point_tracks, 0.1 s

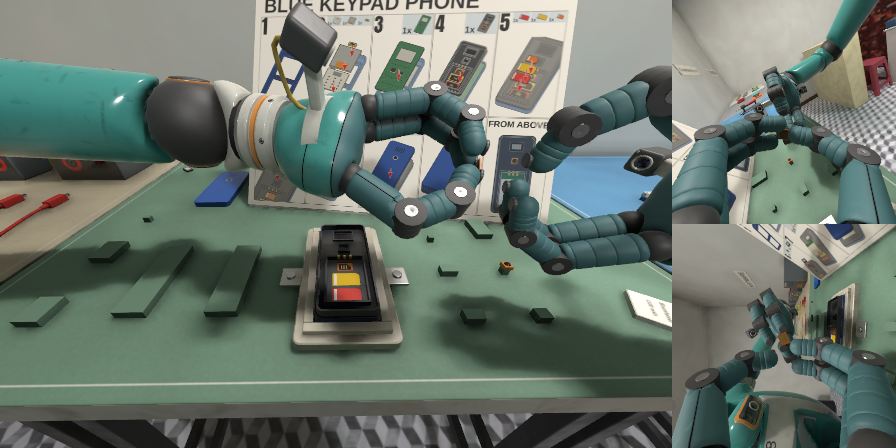R 122 -31 164, -96 -17 23, 1 79 61, 12, tips 0 -15 129, 12 14 130, -12 15 131. L 101 -41 167, 96 20 -20, -27 87 -41, 5, tips 0 13 129, 12 -6 129, -12 -13 131. Base. Head 17 34. Camera 188, 0 -83 -56
0: (753.6, 203.5, 0.136)
1: (525.6, 154.2, 0.154)
2: (504.3, 197.2, 0.174)
3: (0.000, -0.015, 0.129)
4: (0.012, 0.014, 0.130)
5: (-0.012, 0.015, 0.131)
10: (317.8, 140.9, 0.191)
11: (480.4, 178.6, 0.162)
12: (480.9, 150.6, 0.173)
13: (0.000, 0.013, 0.129)
14: (0.012, -0.006, 0.129)
15: (-0.012, -0.013, 0.131)
base: (0.000, 0.000, 0.000)
head: (0.291, 0.599)

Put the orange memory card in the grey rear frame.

0: (759.8, 204.3, 0.136)
1: (530.8, 154.1, 0.153)
2: (508.3, 198.1, 0.173)
5: (-0.012, 0.014, 0.131)
10: (317.7, 141.2, 0.191)
11: (480.3, 175.5, 0.163)
12: (480.8, 153.4, 0.172)
13: (0.000, 0.011, 0.128)
15: (-0.012, -0.009, 0.129)
